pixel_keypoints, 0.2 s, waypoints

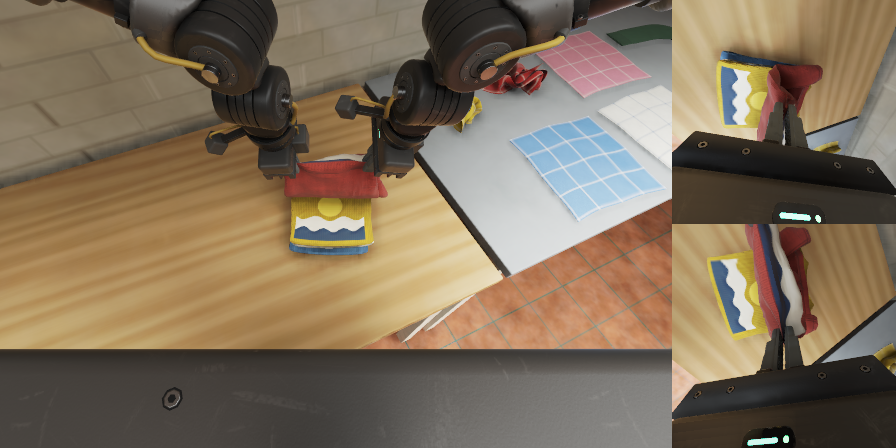R 61 -110 573, -25 21 94, -2 -98 21, 5. L -79 -109 579, 9 21 97, -1 -98 21, 5. Base. Head 0 60. Camera 638, 0 -50 -87

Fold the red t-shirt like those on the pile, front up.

R562329490533395490532380489 L437331490455383489455397490 B500500500 E499500
